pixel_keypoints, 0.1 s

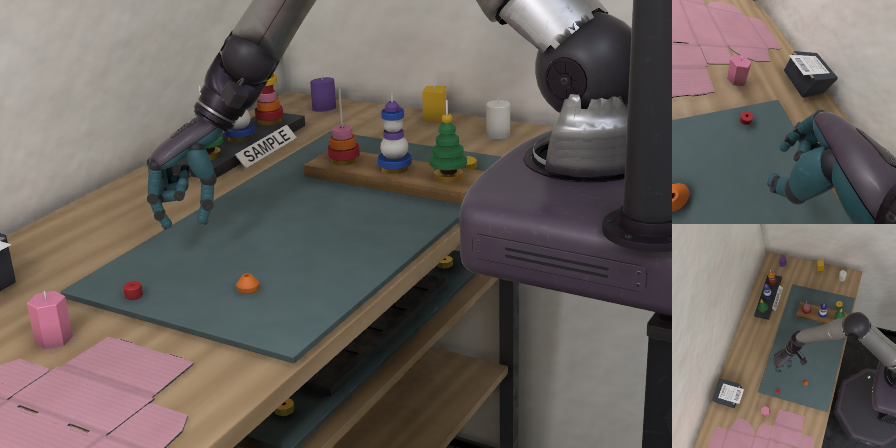R -207 -10 1465, 9 96 25, -99 11 -9, 19, tips 15 23 124, 16 71 126, 6 43 74, -10 40 66, -21 39 60. Base. Camera 1504, -7 -91 -41

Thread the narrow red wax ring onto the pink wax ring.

R304399470332529470300535470t500500500i500500500m500500500r500500500l500500500 B500500500
